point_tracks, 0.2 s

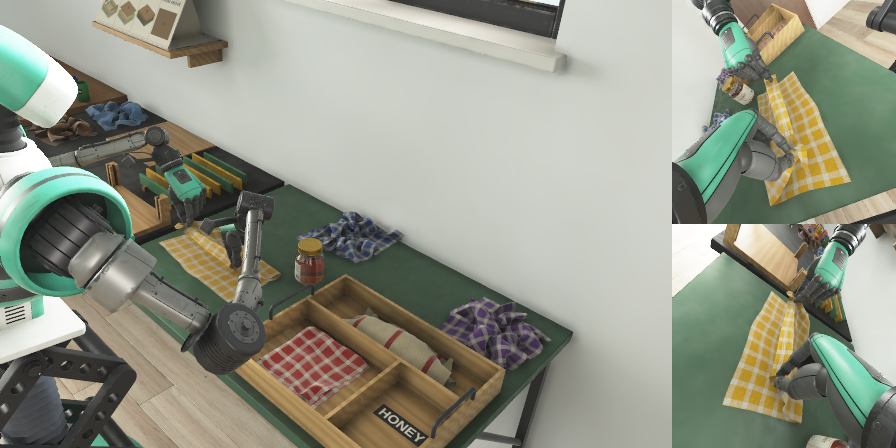R -235 84 1419, -1 84 54, -55 -45 70, 0, tips 15 41 125, 17 53 126, 7 45 63, -10 43 56, -22 42 51. L -379 -6 1553, -2 84 54, -74 -38 56, 0, tips 16 -40 123, 17 -55 124, 7 -45 63, -10 -42 56, -22 -42 51. Base. Camera 888, 5 -85 -52
0: (229.3, 215.2, 1.355)
1: (235.5, 261.3, 1.412)
2: (231.8, 257.0, 1.426)
3: (0.015, 0.041, 0.125)
4: (0.017, 0.053, 0.126)
5: (0.007, 0.045, 0.063)
6: (-0.010, 0.043, 0.056)
7: (-0.022, 0.042, 0.051)
10: (180.4, 178.9, 1.488)
11: (183.5, 219.0, 1.558)
12: (188.3, 221.9, 1.547)
13: (0.016, -0.040, 0.123)
14: (0.017, -0.055, 0.124)
15: (0.007, -0.045, 0.063)
16: (-0.010, -0.042, 0.056)
17: (-0.022, -0.042, 0.051)
base: (0.000, 0.000, 0.000)

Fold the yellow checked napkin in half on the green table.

0: (225.5, 223.1, 1.356)
1: (230.6, 269.3, 1.412)
2: (226.9, 265.0, 1.426)
3: (0.017, 0.061, 0.117)
4: (0.020, 0.032, 0.117)
7: (-0.021, 0.042, 0.051)
10: (177.6, 185.4, 1.491)
11: (179.7, 225.5, 1.560)
12: (184.3, 228.6, 1.548)
13: (0.017, -0.053, 0.118)
14: (0.019, -0.043, 0.120)
17: (-0.021, -0.041, 0.051)
